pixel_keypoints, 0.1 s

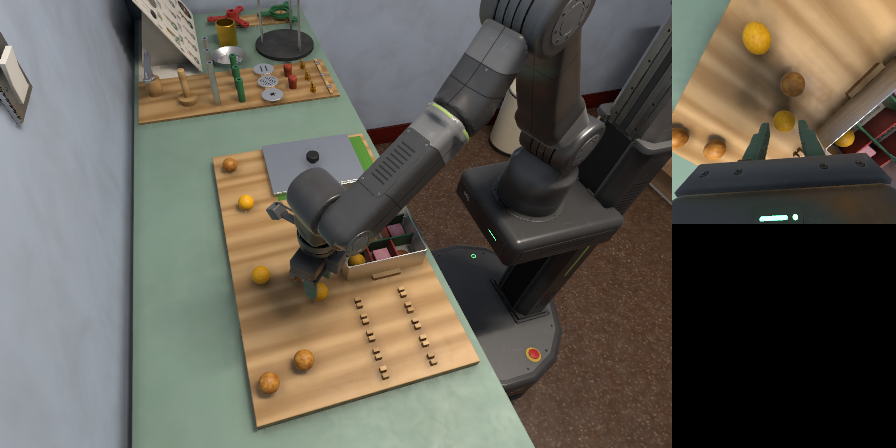R -33 108 793, -3 64 77, 48 -66 57, 41. Base. Camera 749, 3 -64 -77

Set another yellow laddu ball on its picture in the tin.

R482534515473608514490573513 B500500500
